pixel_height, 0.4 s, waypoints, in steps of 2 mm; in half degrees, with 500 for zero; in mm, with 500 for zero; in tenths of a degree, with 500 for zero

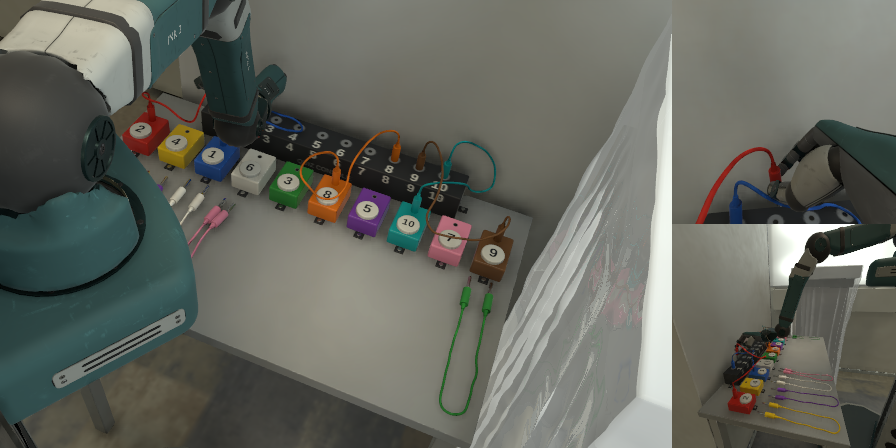R -83 807 1056, -30 67 69, 71 -32 62, 2, tips 14 34 124, 16 58 124, 7 45 63. Base. Camera 1653, 7 75 66, 100 -9 0

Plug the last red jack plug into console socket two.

R254087422500500500498t502505499i501494499m500500500 B500500500
